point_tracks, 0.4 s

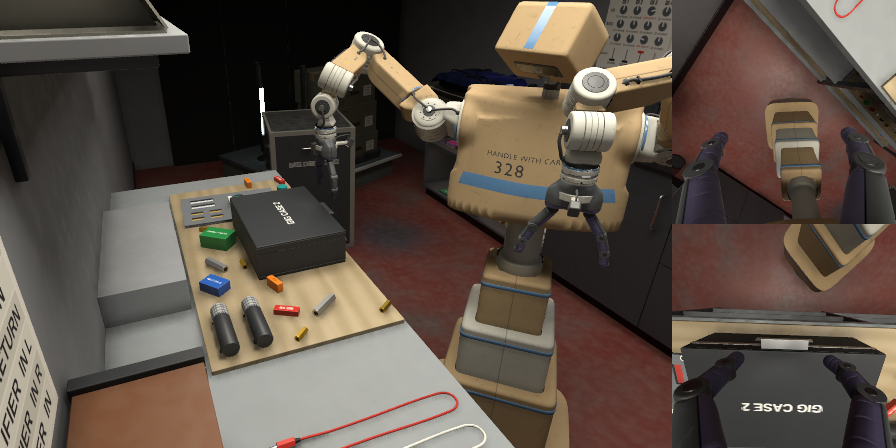R -28 -107 1382, 1 90 44, 37 41 -83, 92, tips 0 -54 146, 0 54 147. L 427 55 910, 1 90 45, -92 -16 35, 126, tips 0 75 146, 0 -74 147. Base. Camera 686, -1 -90 -45
0: (324.6, 145.5, 1.329)
1: (318.6, 179.3, 1.429)
2: (332.5, 192.7, 1.335)
3: (0.000, -0.054, 0.146)
4: (0.000, 0.054, 0.147)
10: (573.5, 193.7, 0.857)
11: (519.3, 245.1, 0.936)
12: (603.0, 259.3, 0.885)
13: (0.000, 0.075, 0.146)
14: (0.000, -0.074, 0.147)
base: (0.000, 0.000, 0.000)

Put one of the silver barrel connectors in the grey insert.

0: (325.0, 145.4, 1.328)
1: (319.0, 179.3, 1.427)
2: (332.9, 192.7, 1.334)
10: (574.4, 194.0, 0.856)
11: (520.1, 245.4, 0.935)
12: (603.9, 259.7, 0.885)
base: (-0.009, -0.024, 0.029)
